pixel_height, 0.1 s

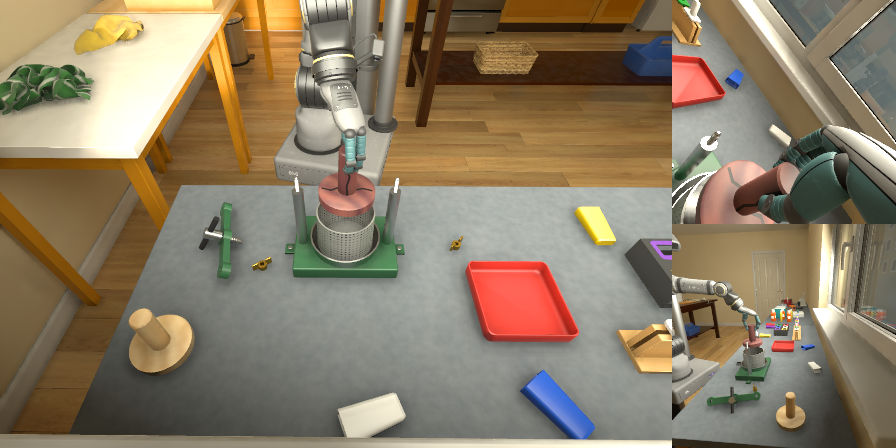R 22 343 447, 0 100 0, 21 0 -98, 25, tips 13 20 104, 18 57 105, 4 57 105. Base. Camera 576, 0 74 67, 100 0 0

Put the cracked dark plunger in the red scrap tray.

R362127292500494500485t501520494i499488497m500493498 B500500500
